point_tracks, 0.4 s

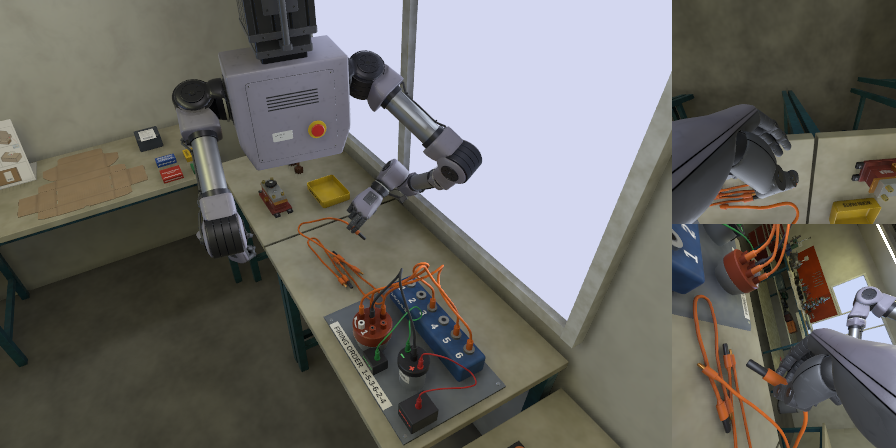R 62 8 1534, -49 62 61, -42 44 -79, 9, tips 15 38 124, 22 64 126, 5 61 125, -12 42 56, -28 40 51. L -297 62 1570, 46 -33 83, 5 -92 -39, 29, tips 14 -25 124, 22 -69 125, 5 -69 125, -11 -40 66, -27 -38 59. Base. Camera 1983, -6 -77 -64
0: (372.8, 202.2, 1.461)
1: (355.0, 223.5, 1.545)
2: (351.7, 227.3, 1.523)
3: (0.015, 0.038, 0.124)
4: (0.022, 0.064, 0.126)
5: (0.005, 0.061, 0.125)
6: (-0.012, 0.042, 0.056)
7: (-0.028, 0.040, 0.051)
10: (225.7, 254.5, 1.471)
11: (248.4, 234.6, 1.561)
12: (248.8, 247.5, 1.580)
13: (0.014, -0.025, 0.124)
14: (0.022, -0.069, 0.125)
15: (0.005, -0.069, 0.125)
16: (-0.011, -0.040, 0.066)
17: (-0.027, -0.038, 0.059)
base: (0.000, 0.000, 0.000)

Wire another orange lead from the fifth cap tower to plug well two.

0: (370.5, 195.7, 1.454)
1: (349.2, 217.0, 1.530)
2: (347.3, 219.7, 1.514)
3: (0.019, 0.071, 0.108)
4: (0.020, 0.045, 0.119)
5: (0.005, 0.044, 0.117)
7: (-0.027, 0.040, 0.051)
10: (235.1, 262.0, 1.462)
11: (257.4, 240.3, 1.548)
12: (261.3, 253.4, 1.562)
13: (0.014, -0.026, 0.124)
16: (-0.012, -0.040, 0.065)
base: (0.000, 0.000, 0.001)
